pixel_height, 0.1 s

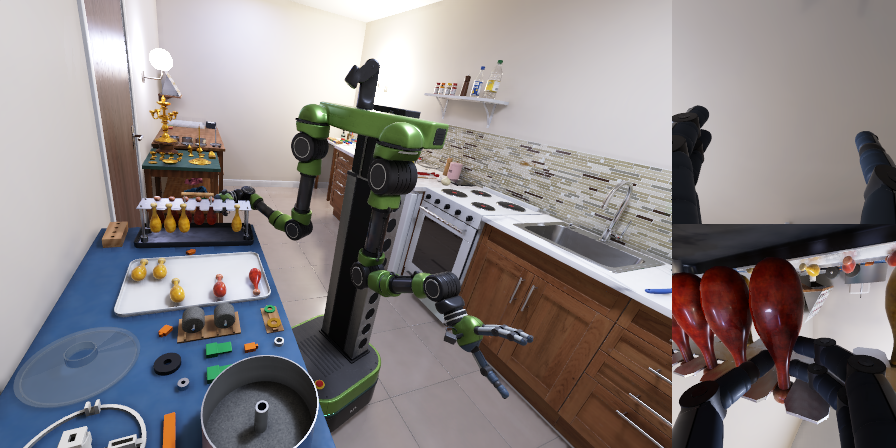R -469 529 1250, -10 0 -99, 99 1 -10, 12, tips 0 -16 145, 12 16 146, -12 10 146. L 465 484 490, 47 -8 -88, 4 100 -7, 126, tips 0 75 145, 12 -74 147, -12 -74 147. Base. Camera 652, 6 39 92, 99 -15 0

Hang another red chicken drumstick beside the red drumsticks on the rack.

R212206123500500500504t500498500i500503500m500503500 L511365167500500500500 B500500500
